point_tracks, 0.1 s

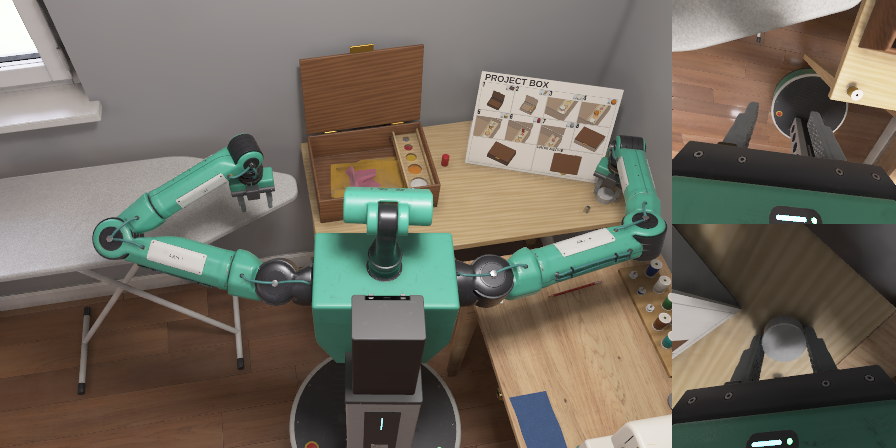R 839 -94 2010, 3 58 81, 81 47 -37, 48. L -212 -52 1729, 3 58 82, 99 -15 7, 60. Base. Camera 2430, -3 -58 -82
0: (617.3, 167.6, 1.913)
1: (594.5, 187.9, 2.023)
2: (615.4, 197.7, 1.998)
10: (249.5, 175.0, 1.631)
11: (270.5, 201.4, 1.732)
12: (240.8, 205.7, 1.726)
base: (0.000, 0.000, 0.000)

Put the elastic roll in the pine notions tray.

0: (618.5, 164.9, 1.904)
1: (596.5, 185.9, 2.013)
2: (615.6, 194.9, 1.990)
10: (249.6, 174.9, 1.631)
11: (270.6, 201.4, 1.732)
12: (240.9, 205.7, 1.726)
